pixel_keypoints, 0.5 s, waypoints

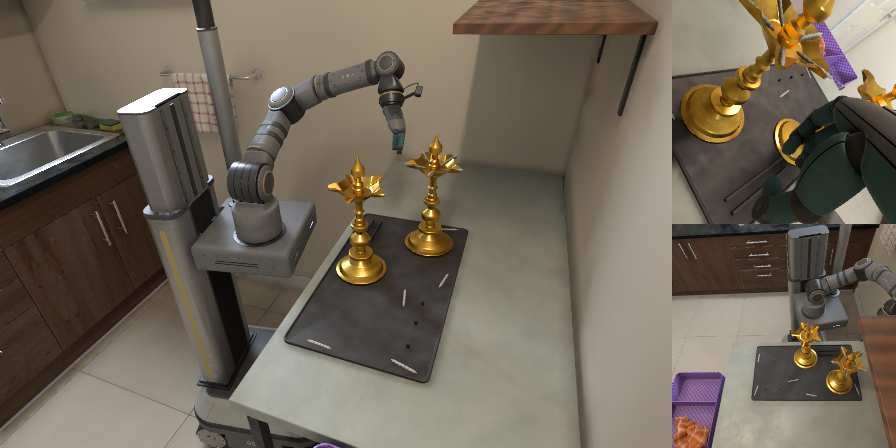R 163 -193 1111, 6 81 58, -2 58 -81, 14, tips 14 20 91, 14 57 92, 5 37 63. Base. Camera 660, -6 -84 -54

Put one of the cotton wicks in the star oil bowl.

R591380547589434546589441554t500505500i500497500m500500499 B500500500
